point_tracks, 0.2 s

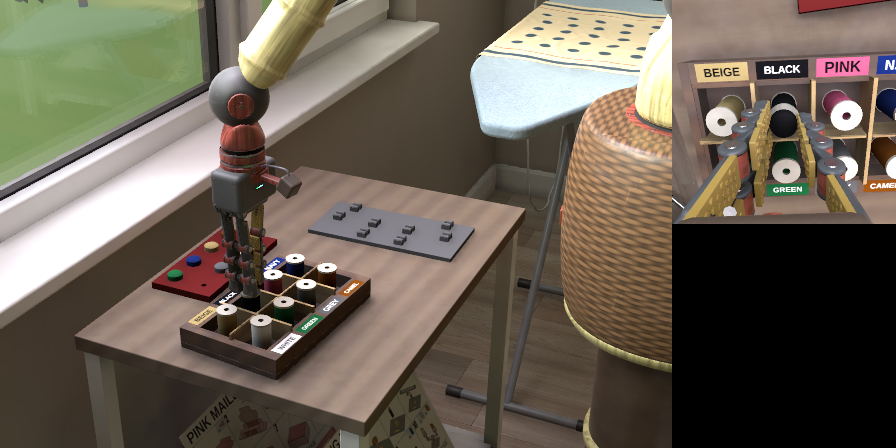R -127 76 1463, 1 89 45, 52 -39 76, 23. Camera 1541, -1 -90 -44
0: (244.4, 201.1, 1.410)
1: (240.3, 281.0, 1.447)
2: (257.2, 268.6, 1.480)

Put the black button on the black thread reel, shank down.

0: (244.6, 204.9, 1.413)
1: (241.8, 283.4, 1.453)
2: (255.6, 273.2, 1.480)
